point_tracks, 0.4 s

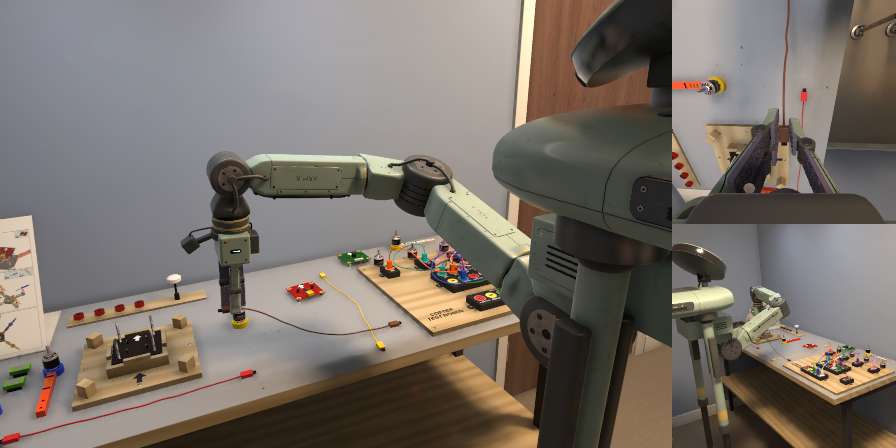R -191 146 861, -4 94 34, 37 33 -87, 12. Base. Camera 539, -5 -95 -31
0: (230.6, 241.6, 0.819)
1: (231.9, 296.7, 0.875)
2: (234.9, 305.0, 0.846)
base: (0.000, 0.000, 0.000)

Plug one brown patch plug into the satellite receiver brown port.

0: (230.8, 241.5, 0.820)
1: (232.1, 297.0, 0.874)
2: (234.9, 304.6, 0.848)
base: (-0.001, -0.039, 0.000)
